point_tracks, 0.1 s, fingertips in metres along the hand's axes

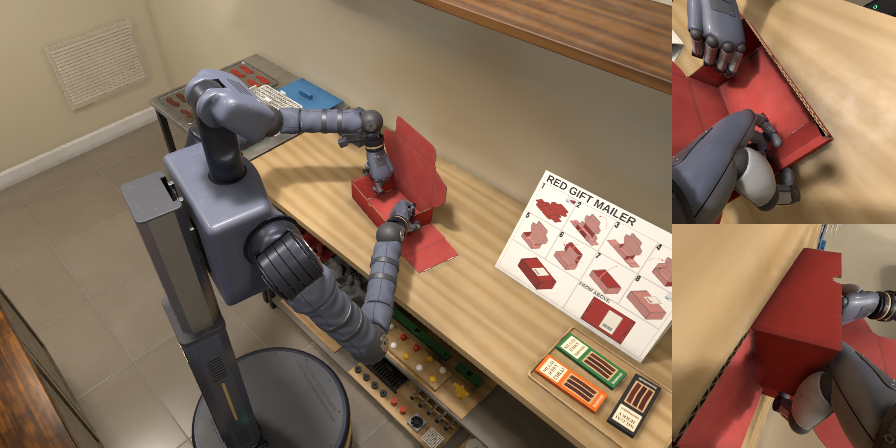R 246 -11 1626, 80 6 60, -44 -63 64, 0, tips 18 37 107, 19 50 109, 6 46 62, -10 43 56, -22 42 51. L 114 -127 1750, -12 44 89, -45 -82 35, 17, tips 17 -24 106, 17 -69 106, 6 -44 71, -10 -40 63, -21 -39 57. Base. Camera 1975, -5 -71 -70
0: (387.3, 216.6, 1.554)
1: (418.6, 221.5, 1.619)
2: (415.0, 217.4, 1.632)
3 thumb: (0.018, 0.037, 0.107)
4 index: (0.019, 0.050, 0.109)
5 middle: (0.006, 0.046, 0.062)
6 ring: (-0.010, 0.043, 0.056)
7 little: (-0.022, 0.042, 0.051)
10: (377.4, 163.7, 1.644)
11: (367.5, 179.1, 1.757)
12: (372.9, 188.3, 1.744)
13 thumb: (0.017, -0.024, 0.106)
14 index: (0.017, -0.069, 0.106)
15 middle: (0.006, -0.044, 0.071)
16 ring: (-0.010, -0.040, 0.063)
17 little: (-0.021, -0.039, 0.057)
base: (0.000, 0.000, 0.000)

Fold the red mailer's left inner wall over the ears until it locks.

0: (387.3, 218.1, 1.556)
1: (418.9, 222.1, 1.621)
2: (415.3, 217.9, 1.633)
3 thumb: (0.020, 0.060, 0.089)
4 index: (0.024, 0.031, 0.092)
5 middle: (0.006, 0.046, 0.063)
7 little: (-0.021, 0.042, 0.051)
10: (378.0, 164.9, 1.646)
11: (367.6, 179.4, 1.759)
12: (372.4, 187.9, 1.749)
13 thumb: (0.017, -0.027, 0.105)
14 index: (0.017, -0.067, 0.106)
15 middle: (0.006, -0.044, 0.072)
16 ring: (-0.010, -0.040, 0.064)
17 little: (-0.021, -0.039, 0.058)
